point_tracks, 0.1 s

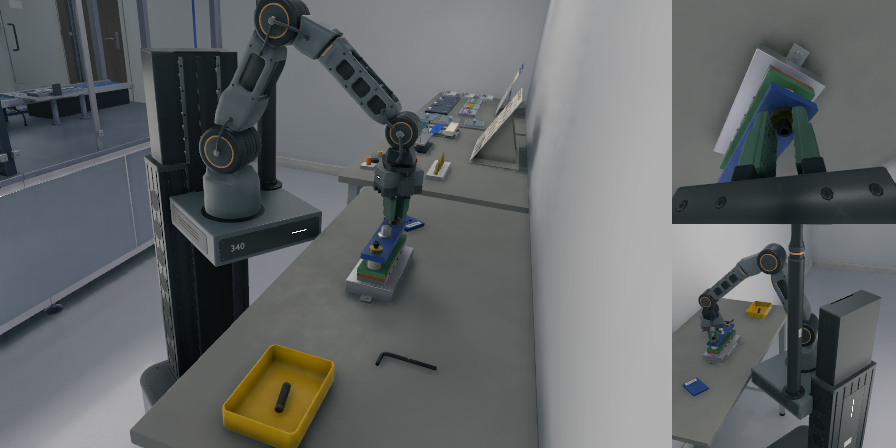R 134 -26 1055, -5 91 41, 94 -10 33, 19. Base. Camera 520, 6 -91 -41
0: (399.5, 160.3, 1.006)
1: (386.3, 212.2, 1.049)
2: (401.5, 210.7, 1.061)
base: (0.000, 0.000, 0.000)

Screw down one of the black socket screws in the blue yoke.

0: (399.4, 161.3, 1.007)
1: (389.9, 212.7, 1.053)
2: (397.8, 212.0, 1.059)
